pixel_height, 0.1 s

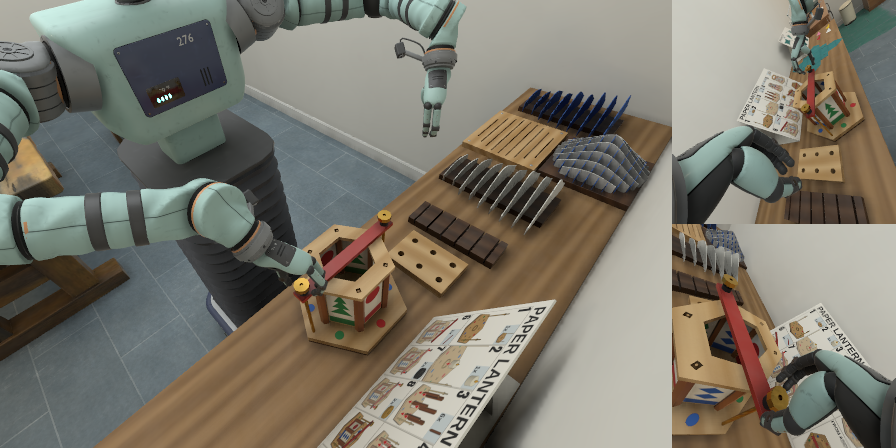R -91 485 308, 2 100 1, 96 -1 -29, 38, tips 12 14 105, 20 65 105, 5 64 106. L 168 398 627, 0 100 0, 9 0 100, 13, tips 13 -27 104, 18 -52 106, 4 -52 105. Base. Camera 689, -5 74 67, 100 7 0

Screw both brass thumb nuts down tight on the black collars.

R301283204500500500501t500500500i500499500m500500500 L426127291500500500534t500522502i502476502m500482503
